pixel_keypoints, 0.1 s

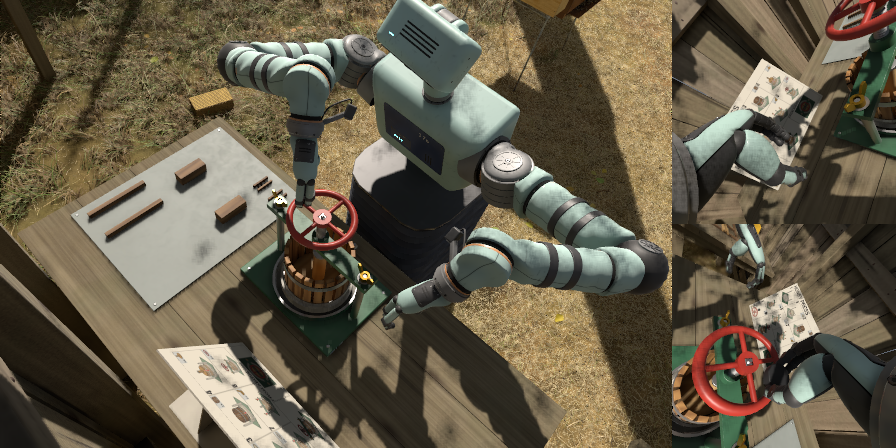R -56 -59 894, -9 55 83, -8 83 -56, 28, tips 13 19 104, 18 59 105, 4 59 105. L 122 162 848, -7 55 83, 93 -26 25, 43, tips 13 -12 105, 17 -67 105, 4 -67 105. Base. Camera 1042, 8 -55 -83

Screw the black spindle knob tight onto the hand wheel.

R488400490484454486483475495t503526491i499482494m500492498 L582590499584625500550643499t500500500i500500500m500500500
